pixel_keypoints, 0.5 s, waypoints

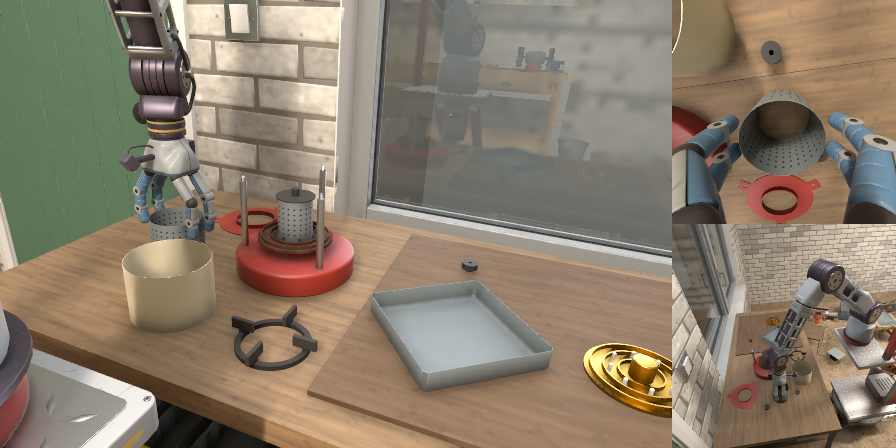R -284 -7 843, -4 92 39, -87 -22 44, 100, tips 18 -58 146, 18 58 147, -18 58 146, -18 -58 146. Camera 402, 4 -92 -39

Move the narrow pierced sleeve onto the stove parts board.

R334331464365446466317428465t500504500i500498500m500498500r500503500
